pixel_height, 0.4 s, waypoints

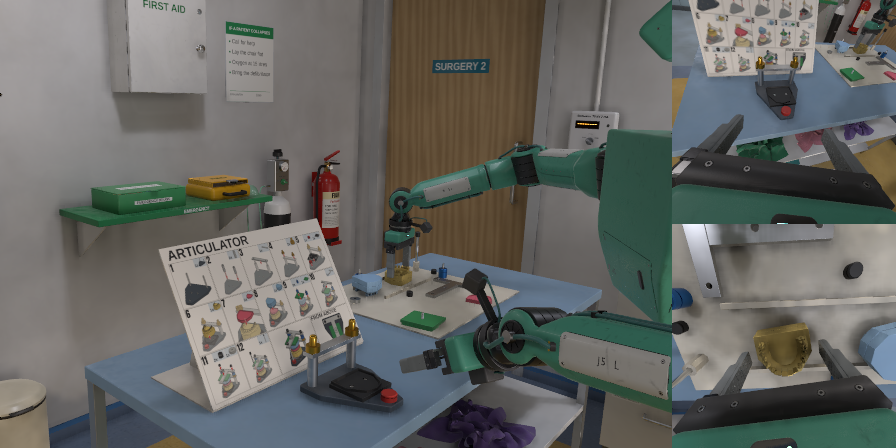R 199 496 1721, 0 100 0, -52 0 -85, 94. L 168 384 851, -42 50 76, 88 1 48, 110. Base. Camera 540, 1 21 98, 100 -3 0

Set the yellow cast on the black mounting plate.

R397273030500501500500 L439358156500500500500 B500500500
